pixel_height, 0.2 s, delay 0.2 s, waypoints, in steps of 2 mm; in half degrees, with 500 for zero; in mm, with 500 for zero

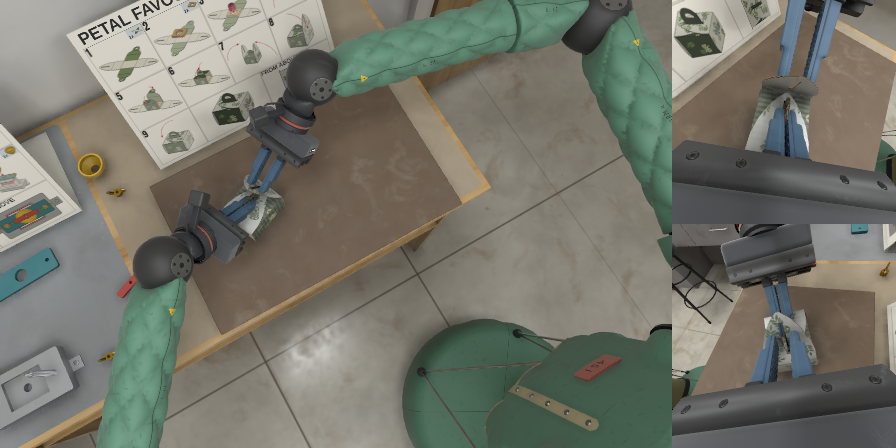R -131 865 288, -48 62 -62, -79 0 61, 16. L -158 901 255, 48 61 63, 79 0 -61, 2. Camera 1781, 0 97 24, 100 0 0

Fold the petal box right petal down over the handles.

R252191452500500500500 L246204439500500500498
